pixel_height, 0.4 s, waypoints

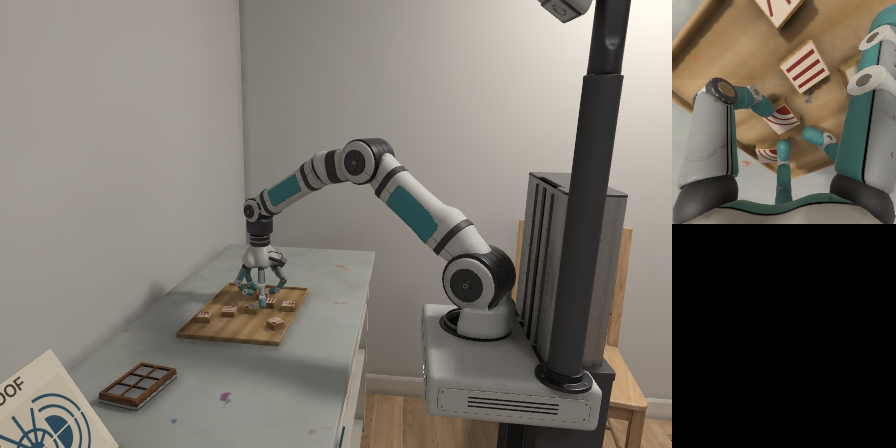R -212 544 1360, 0 100 0, -99 0 13, 46, tips 0 -31 132, 111 -36 131, 18 25 132, -18 25 132, -111 -36 131. Base. Camera 566, 0 24 97, 100 -1 0

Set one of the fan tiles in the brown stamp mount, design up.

R260293019500500501488t500505500i501499498m495494500r505494500l499499498 B500500500
